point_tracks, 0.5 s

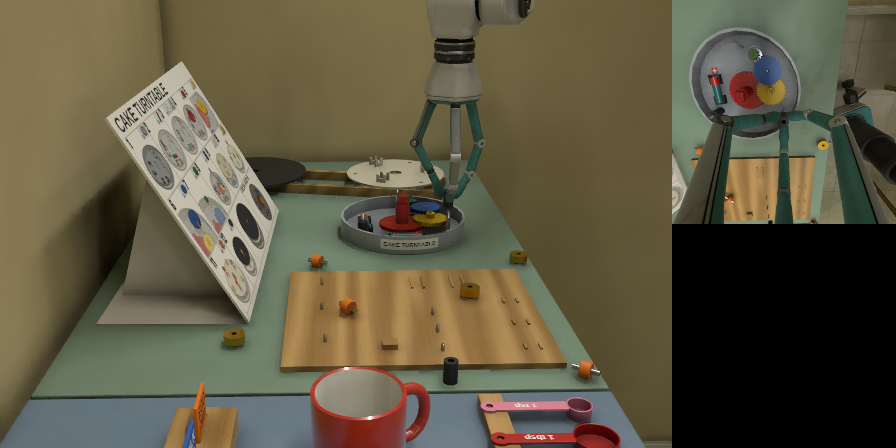R 176 -50 1217, 1 94 35, 86 17 -48, 11, tips 0 -12 199, 10 5 199, -11 6 199. Base. Camera 459, -1 -94 -35
0: (451.0, 115.3, 1.175)
1: (438.9, 189.7, 1.225)
2: (457.4, 192.7, 1.210)
3: (0.000, -0.012, 0.199)
4: (0.010, 0.005, 0.199)
5: (-0.011, 0.006, 0.199)
base: (0.000, 0.000, 0.000)

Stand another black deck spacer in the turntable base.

0: (451.5, 121.6, 1.178)
1: (442.6, 196.2, 1.224)
2: (454.5, 198.1, 1.214)
3: (0.000, -0.005, 0.197)
4: (0.003, 0.000, 0.196)
5: (-0.003, 0.002, 0.197)
